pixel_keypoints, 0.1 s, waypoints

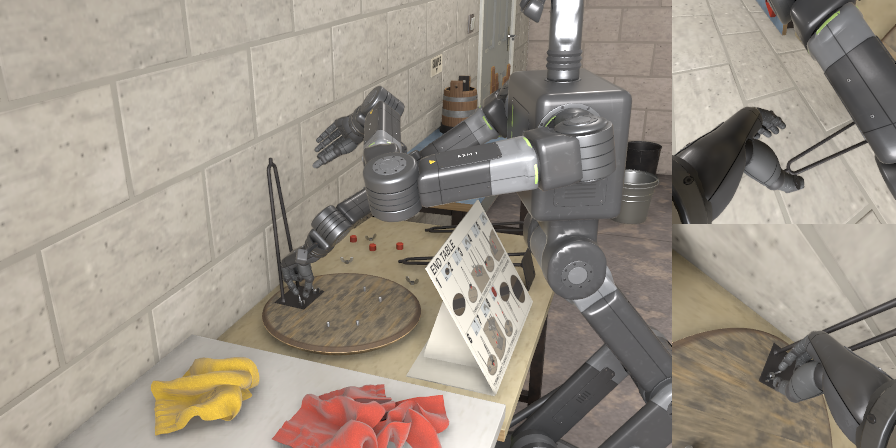R -86 163 1646, 11 87 48, -85 -17 49, 4, tips 15 33 124, 16 60 125, 6 44 68, -10 41 61, -21 40 55. L -33 -147 1577, -79 55 25, -14 22 -96, 81, tips 15 2 124, 21 -95 125, 4 -94 125, -12 -95 122, -28 -96 107. Base. Camera 818, -4 -93 -37

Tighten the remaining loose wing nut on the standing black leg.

R457532498469597497459593499t500497500i499503500m500500501r500499501l500500502 L526359499481409502488400498t500500500i500499500m500501500r500500500l500500500 B500500500
